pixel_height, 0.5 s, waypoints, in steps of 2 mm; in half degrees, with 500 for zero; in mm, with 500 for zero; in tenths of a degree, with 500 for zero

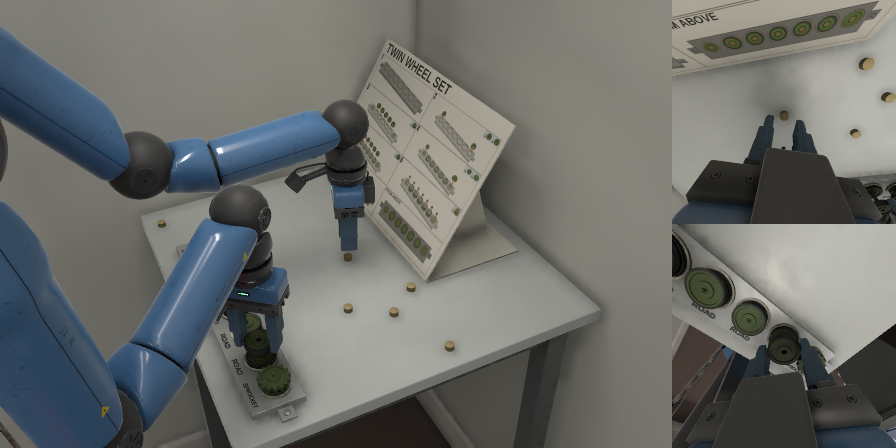R -143 738 735, 0 100 -1, 96 0 -26, 45. L -8 746 983, -1 100 0, 8 0 -100, 29. Base. Camera 1596, -2 59 81, 100 4 0

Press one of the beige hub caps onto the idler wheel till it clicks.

R257337428500500500490 L347239421500500500500 B500500500
